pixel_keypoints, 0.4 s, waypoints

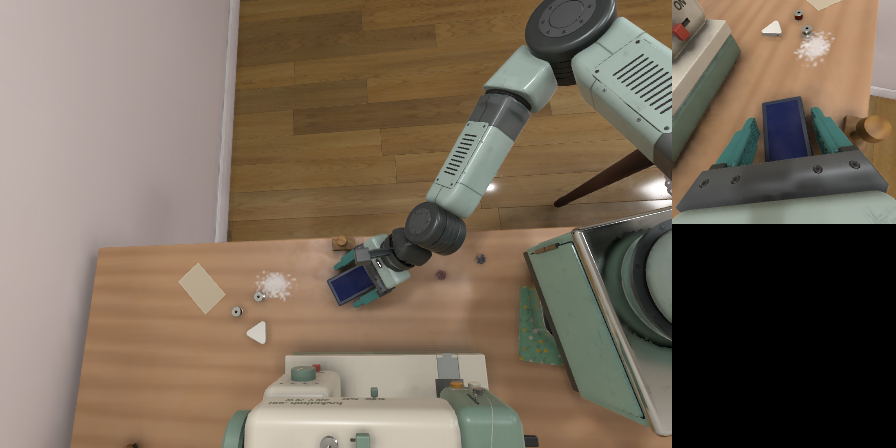R 31 121 682, -58 51 64, -46 -85 26, 74. Camera 710, -11 -23 -97

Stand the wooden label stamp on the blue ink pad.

R560538411528614421505548424
